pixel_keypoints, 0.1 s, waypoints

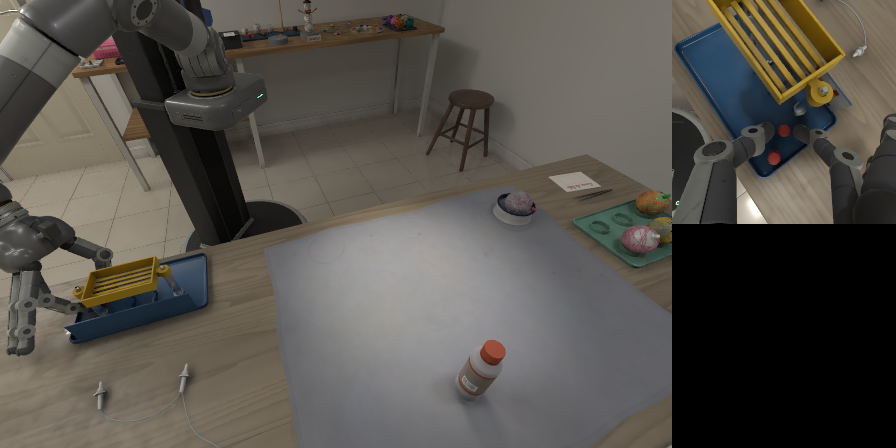R -470 136 599, 48 77 42, -34 60 -72, 25, tips 0 -25 176, 30 125 157, 0 23 178, -30 125 157. Base. Camera 1273, -3 -73 -68

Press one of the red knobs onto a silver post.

R207536501269593497251615504t500503500i500500500m500498500r500500500 B500500500
